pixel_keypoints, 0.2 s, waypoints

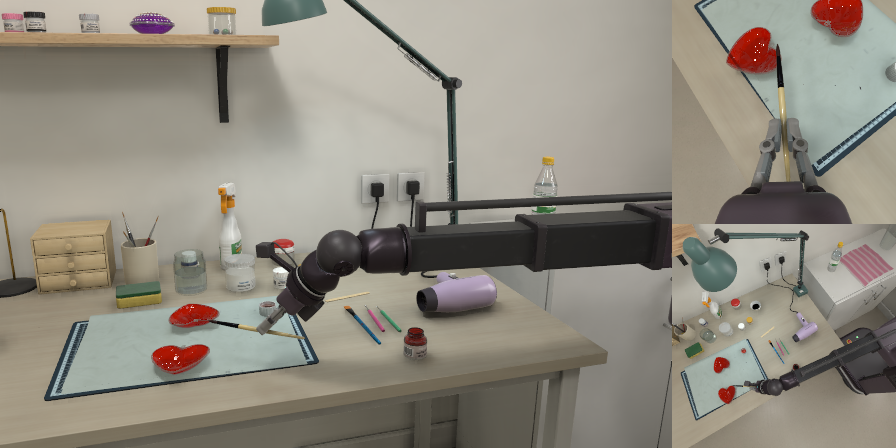R -119 173 977, -64 65 40, 32 -25 91, 6. Camera 508, 0 -96 -26

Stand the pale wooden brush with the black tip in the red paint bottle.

R472544489426615491431609486
